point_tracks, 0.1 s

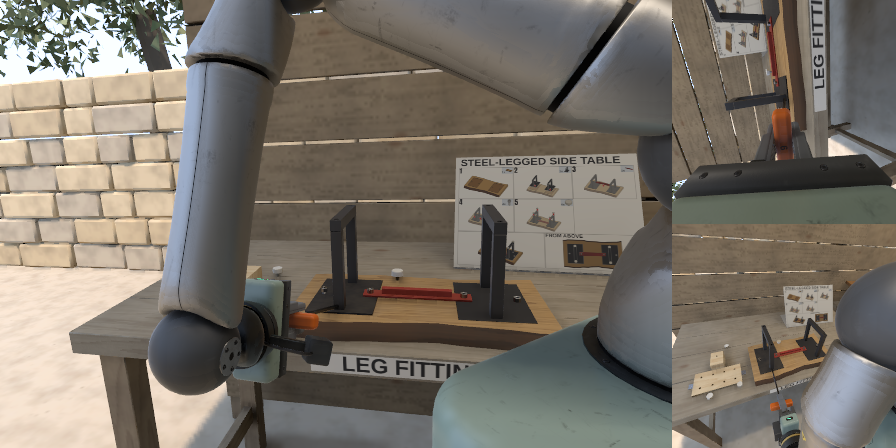R -56 130 582, 30 9 95, -5 100 -8, 19. Camera 355, -4 -97 -22
0: (252.0, 329.7, 0.468)
1: (295.1, 302.4, 0.583)
2: (293.5, 331.3, 0.580)

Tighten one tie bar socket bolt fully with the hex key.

0: (257.4, 327.3, 0.478)
1: (298.4, 307.4, 0.593)
2: (297.6, 321.8, 0.591)
